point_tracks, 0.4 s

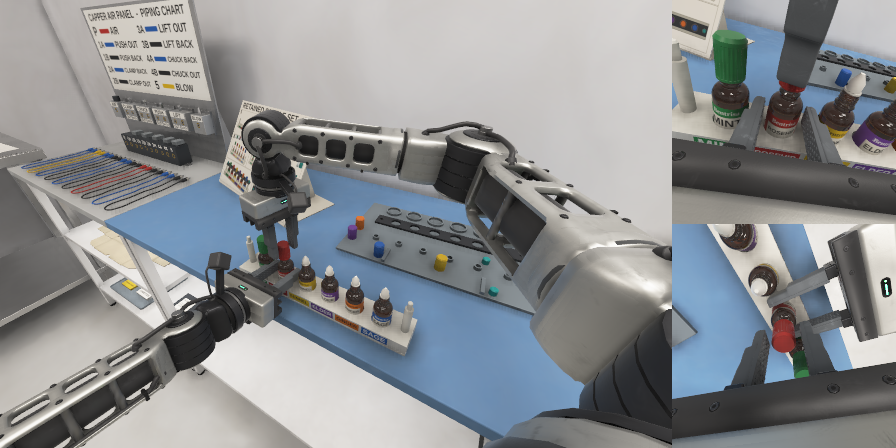R -100 43 513, 0 84 54, -69 39 -61, 34. L -103 93 543, 50 -32 81, 86 28 -42, 41. Base. Camera 421, 0 -84 -55
0: (274.6, 188.0, 0.448)
1: (293.4, 239.3, 0.530)
2: (270.3, 252.0, 0.497)
10: (236.6, 302.8, 0.446)
11: (296.0, 275.0, 0.530)
12: (272.3, 264.4, 0.555)
base: (0.000, 0.000, 0.000)

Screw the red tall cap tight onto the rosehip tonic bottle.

0: (274.4, 188.1, 0.447)
1: (286.3, 242.9, 0.519)
2: (277.8, 247.8, 0.507)
10: (236.6, 302.8, 0.446)
11: (288.0, 271.4, 0.538)
12: (279.9, 267.8, 0.547)
